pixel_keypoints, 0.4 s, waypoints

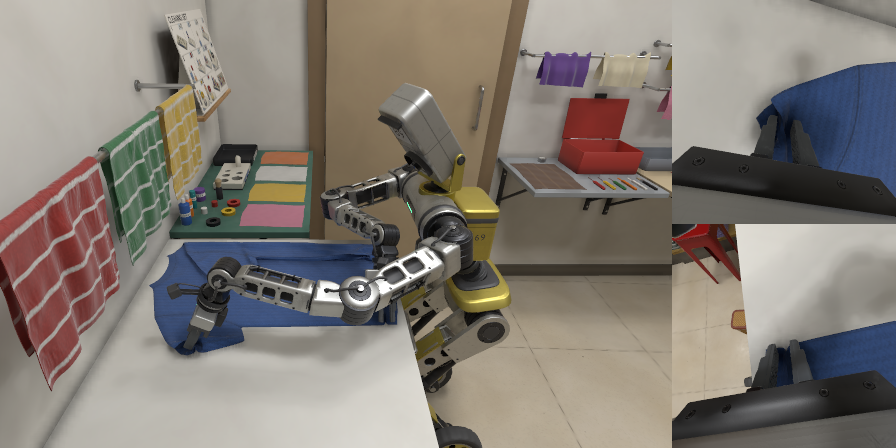R 128 237 1095, 1 99 -12, -100 0 -4, 18. L -339 270 1013, -48 78 40, -4 -48 88, 21. Base. Camera 1526, 2 -88 -48

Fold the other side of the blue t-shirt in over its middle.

R545569501552639502541639502 L375616510359664504355676515 B500500500
